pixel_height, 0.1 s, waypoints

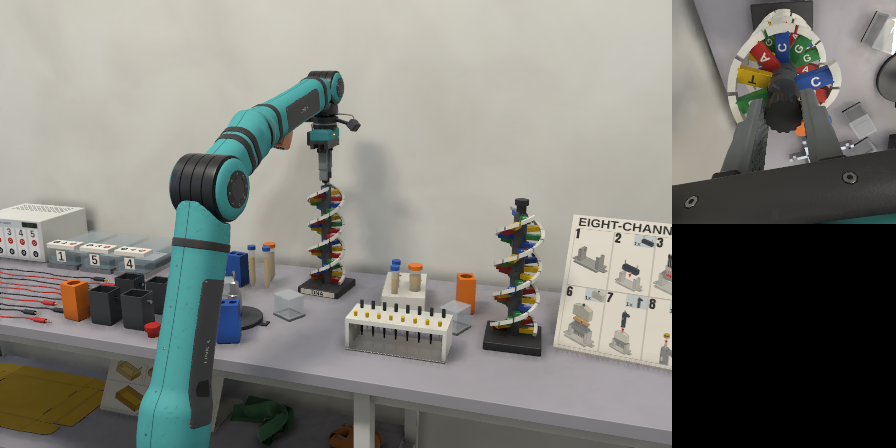R -30 270 1568, 0 100 0, -27 0 -96, 27. Base. Camera 590, 0 25 97, 100 1 0

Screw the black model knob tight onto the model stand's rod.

R325174319500567500497 B500500500
